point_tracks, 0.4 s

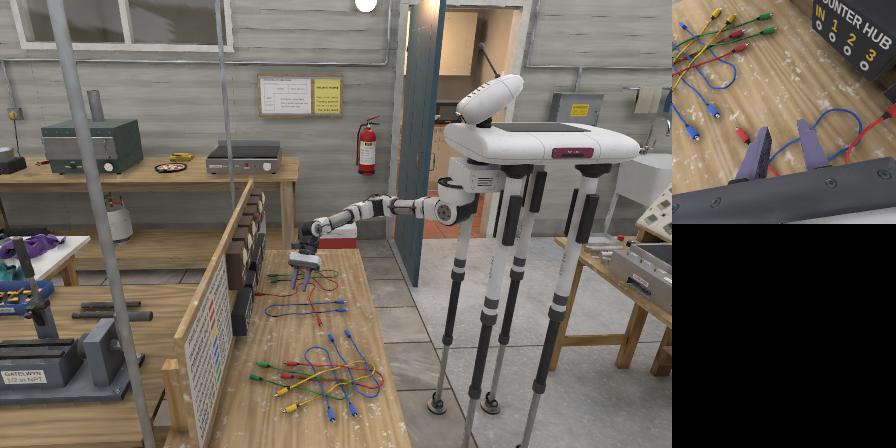R -135 229 1497, -21 93 -29, -95 -12 28, 32. Base. Camera 889, 1 -93 -37
0: (305.3, 254.6, 1.532)
1: (304.4, 287.3, 1.489)
2: (291.1, 284.9, 1.504)
base: (0.000, 0.000, 0.000)

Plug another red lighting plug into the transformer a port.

0: (308.5, 263.1, 1.535)
1: (317.8, 294.9, 1.501)
2: (303.4, 295.8, 1.494)
